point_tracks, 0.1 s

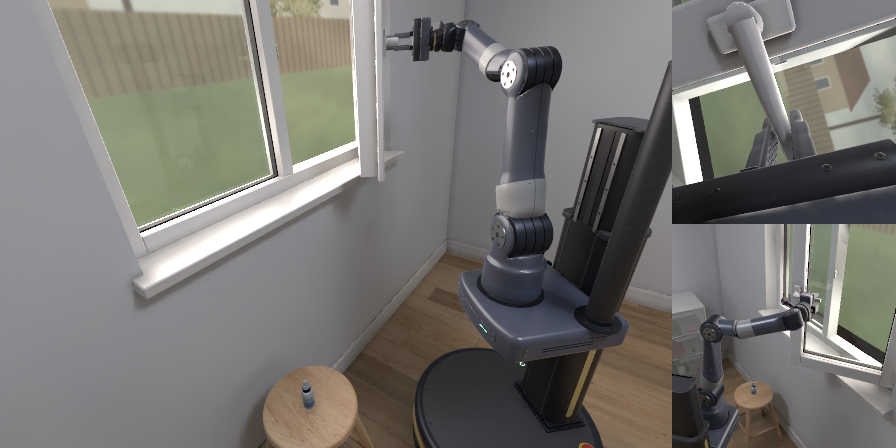R 158 -549 1003, -99 1 14, -7 -89 -46, 17. Camera 1395, -8 -89 -45
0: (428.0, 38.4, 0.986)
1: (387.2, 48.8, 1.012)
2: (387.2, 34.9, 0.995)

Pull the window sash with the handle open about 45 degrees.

0: (438.2, 37.5, 0.995)
1: (397.9, 45.2, 1.008)
2: (398.0, 37.6, 0.999)
